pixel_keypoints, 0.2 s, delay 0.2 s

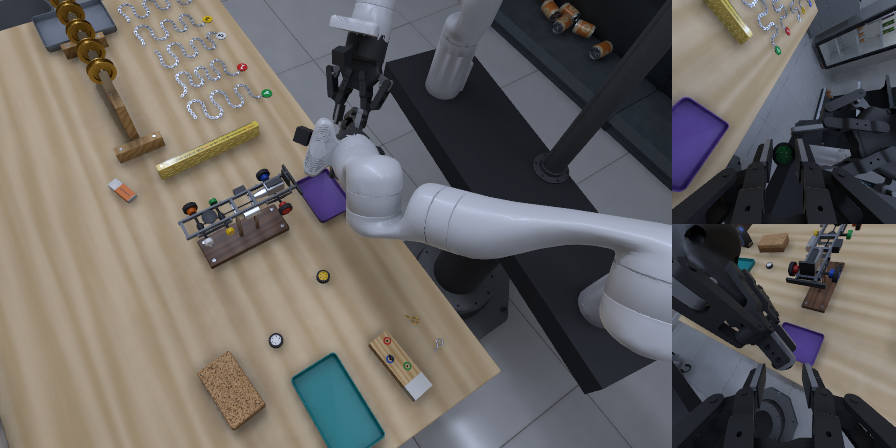R 28 -206 875, -22 92 33, -84 -35 41, 40. L 12 -165 858, -11 -42 90, 32 -87 -37, 25. Camera 828, 7 -48 -88

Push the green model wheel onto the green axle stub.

R528250505526353505499341505 L515394500508358505504374495
